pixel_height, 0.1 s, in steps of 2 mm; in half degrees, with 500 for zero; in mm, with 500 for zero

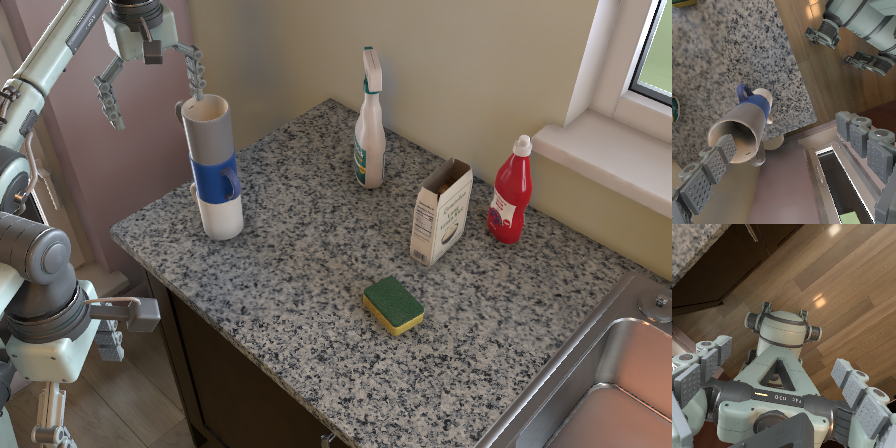R -255 638 380, 0 100 0, -7 0 -100, 116. L -266 590 850, -1 100 2, -81 0 -58, 116. Camera 1781, 0 70 72, 100 0 0

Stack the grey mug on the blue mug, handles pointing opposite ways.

R094407571500500500500 L134121598500500501501
